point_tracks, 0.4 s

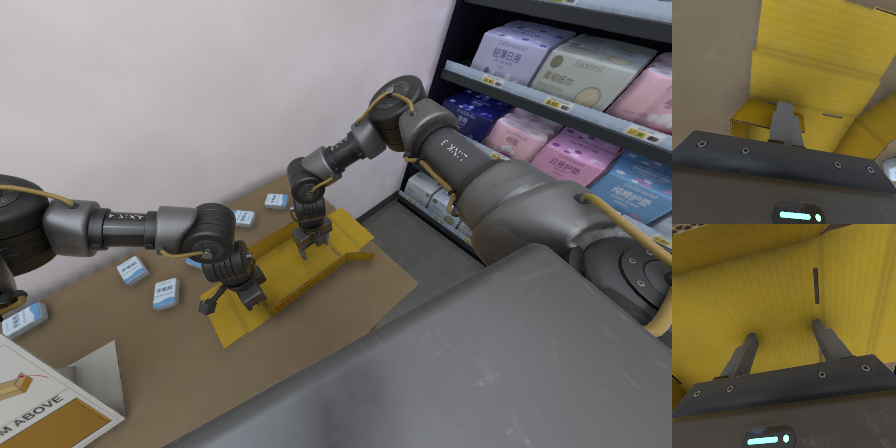R -68 78 753, 0 59 80, 76 -52 39, 76. L -212 196 628, 0 60 80, -62 -63 46, 0. Base. Camera 664, 0 -60 -80
0: (310.8, 225.3, 0.656)
1: (301.5, 256.0, 0.734)
2: (325.4, 239.1, 0.772)
10: (240.9, 278.2, 0.531)
11: (253.5, 293.7, 0.632)
12: (257.0, 299.6, 0.623)
base: (0.000, 0.000, 0.000)

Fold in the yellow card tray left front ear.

0: (311.9, 228.2, 0.667)
1: (302.9, 258.6, 0.744)
2: (326.3, 241.5, 0.781)
10: (265.8, 274.1, 0.545)
11: (274.1, 289.8, 0.646)
12: (277.9, 295.5, 0.637)
